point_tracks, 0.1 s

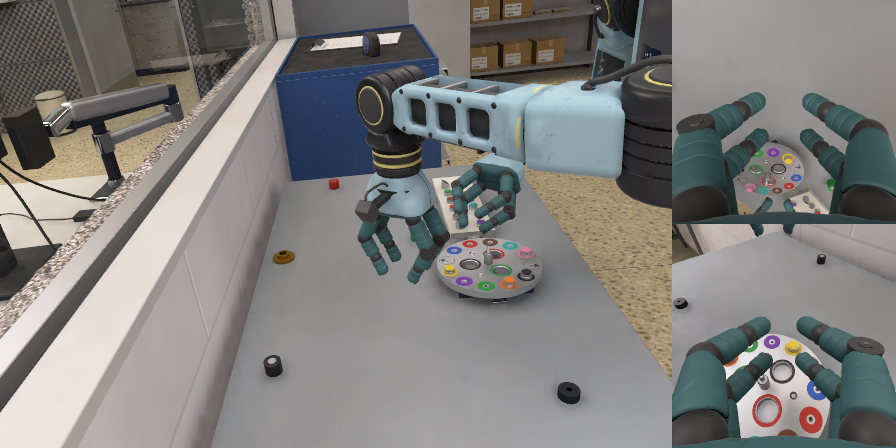R 224 -13 881, -55 74 -39, -74 -23 63, 21, tips 19 -19 131, 19 18 131, -19 18 131, -19 -19 131. L 91 51 718, 11 89 45, -82 -17 54, 30, tips 18 23 131, 19 -23 131, -19 -22 131, -19 23 131. Base. Camera 531, -11 -88 -46
0: (503.2, 163.7, 0.928)
1: (483.1, 217.5, 0.869)
2: (460.7, 212.1, 0.894)
3: (0.019, -0.019, 0.131)
4: (0.019, 0.018, 0.131)
5: (-0.019, 0.018, 0.131)
6: (-0.019, -0.019, 0.131)
10: (397.8, 178.6, 0.664)
11: (386.8, 257.6, 0.732)
12: (419.9, 265.5, 0.705)
13: (0.018, 0.023, 0.131)
14: (0.019, -0.023, 0.131)
15: (-0.019, -0.022, 0.131)
16: (-0.019, 0.023, 0.131)
base: (0.000, 0.000, 0.000)

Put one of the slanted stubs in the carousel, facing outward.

0: (481.1, 147.9, 0.966)
1: (455.9, 199.0, 0.914)
2: (436.4, 193.6, 0.941)
3: (0.019, -0.018, 0.131)
6: (-0.019, -0.019, 0.132)
10: (398.0, 178.3, 0.664)
11: (387.1, 257.4, 0.732)
12: (420.1, 265.3, 0.705)
14: (0.019, -0.024, 0.131)
15: (-0.019, -0.023, 0.131)
16: (-0.019, 0.024, 0.131)
